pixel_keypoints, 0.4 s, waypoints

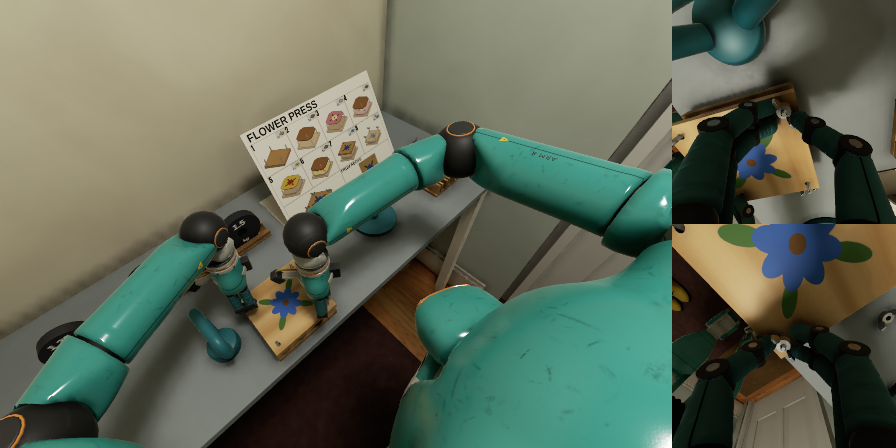R -29 164 665, 7 63 78, -11 -77 63, 14, tips 0 -16 146, 12 14 147, -12 14 147. L -198 161 683, 6 63 78, -38 -71 60, 13, tips 0 16 145, 12 -15 147, -12 -14 147. Base. Camera 1483, -7 -62 -78

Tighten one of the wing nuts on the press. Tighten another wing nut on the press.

R479566506482614514491602497t500502499i500500500m500499500 L391570494413604490405618499t500499500i500502500m500500500 B499500500
